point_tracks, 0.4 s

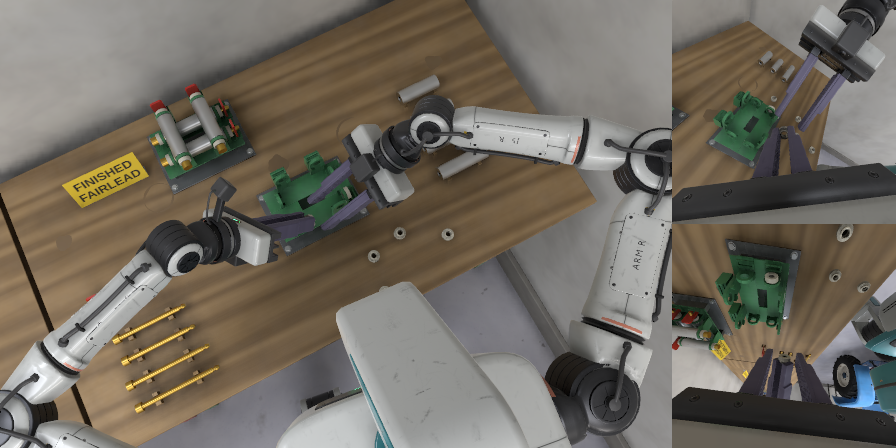R -22 -23 980, -62 48 61, 45 86 -22, 42. L -58 -4 978, 63 -14 76, 76 33 -57, 14. Base. Camera 1128, -1 -24 -97
0: (368.1, 172.2, 0.906)
1: (314.3, 194.4, 0.987)
2: (330.3, 225.1, 0.973)
10: (249.1, 231.6, 0.886)
11: (308.5, 224.2, 0.968)
12: (294.1, 217.7, 0.987)
base: (0.000, 0.000, 0.000)

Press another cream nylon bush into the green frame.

0: (359.2, 182.1, 0.921)
1: (306.8, 202.8, 1.002)
2: (322.6, 233.2, 0.989)
10: (249.3, 231.5, 0.886)
11: (305.6, 222.7, 0.972)
12: (297.3, 218.9, 0.983)
